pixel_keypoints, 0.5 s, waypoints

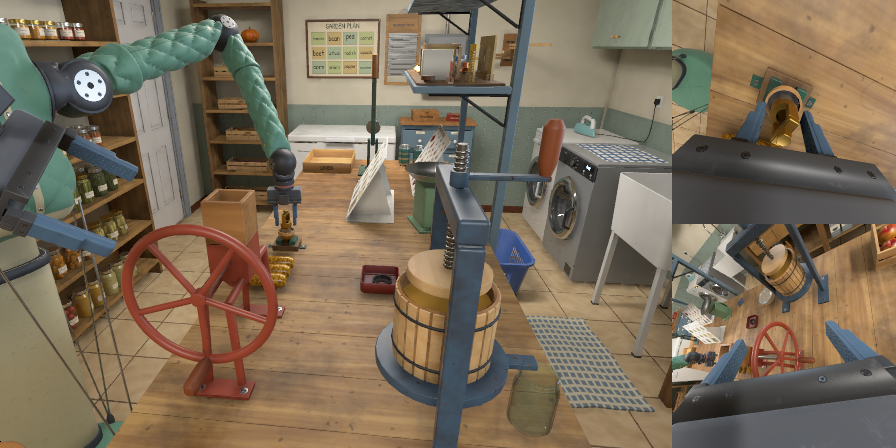R -251 -22 477, 73 39 56, 12 73 -67, 110. L -172 -8 1445, 0 92 39, 100 -2 4, 49. Base. Camera 650, -1 -92 -39

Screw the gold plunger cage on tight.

R155393500291415500264536500 L448445500453495500445495501 B500500500
